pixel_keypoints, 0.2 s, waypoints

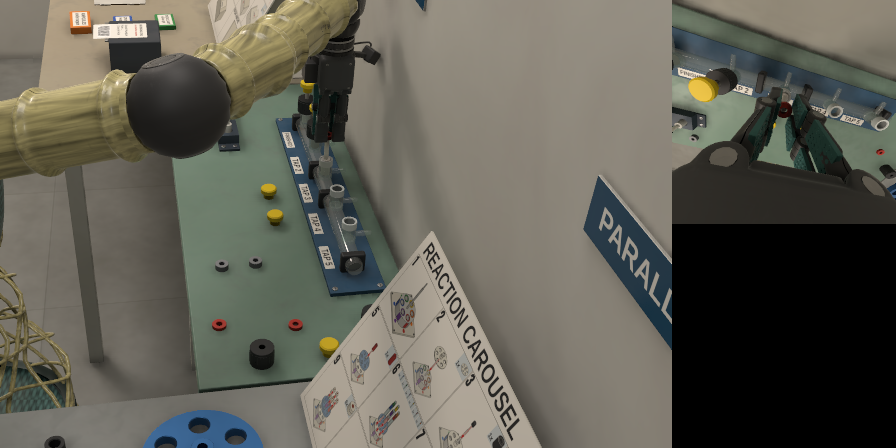R -13 -164 1516, -7 81 58, 20 58 -79, 17. Camera 881, 7 -81 -58

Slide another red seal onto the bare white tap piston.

R496262501489351499493364502
